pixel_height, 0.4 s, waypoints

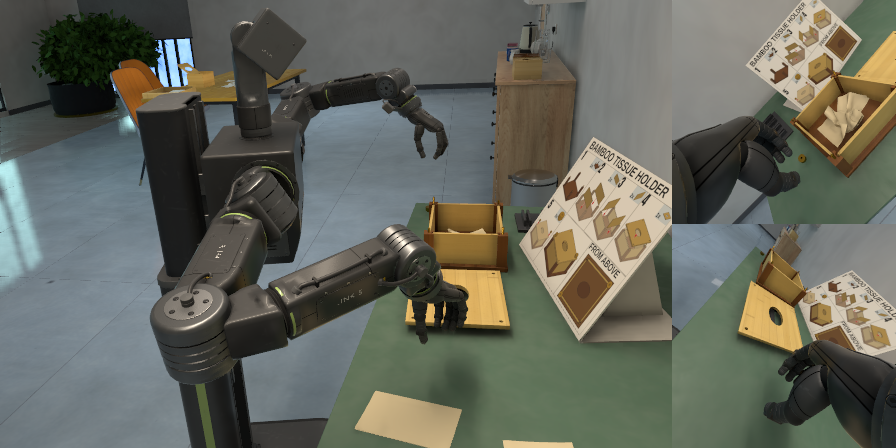R 127 511 798, 1 100 1, 64 -1 77, 38, tips 13 14 105, 18 64 105, 3 65 105, -10 65 103, -24 66 92. L 217 386 1422, 0 100 -1, -93 0 36, 20, tips 12 -23 104, 18 -55 106, 3 -56 106, -11 -56 102, -23 -58 92. Base. Camera 592, -2 37 93, 100 6 0

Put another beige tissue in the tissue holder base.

R409391049500507501499t500500500i500500500m500500500r500500500l500500500 L429153205500500500500t500500501i500500500m500500500l500500500 B500500500
